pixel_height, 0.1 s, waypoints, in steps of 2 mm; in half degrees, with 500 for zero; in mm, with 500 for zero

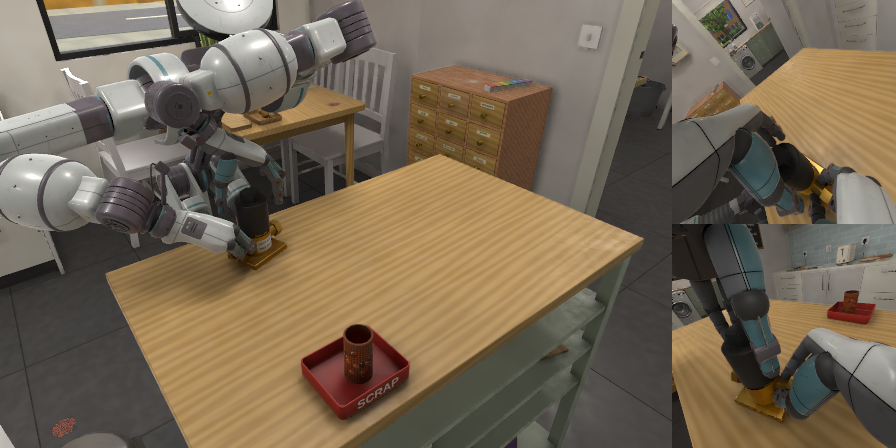R -223 569 844, 30 76 57, 88 1 -48, 6, tips 23 40 151, 23 79 154, 9 55 79. L -196 476 881, -1 100 0, -90 -1 -44, 98, tips 21 1 153, 30 -117 155, 5 -116 155. Camera 1463, -1 52 85, 100 3 0

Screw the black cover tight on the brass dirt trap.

R240246447500500500494t504529488i507466485m500500501 L250200493500502500489t500493500i500507500m501507500
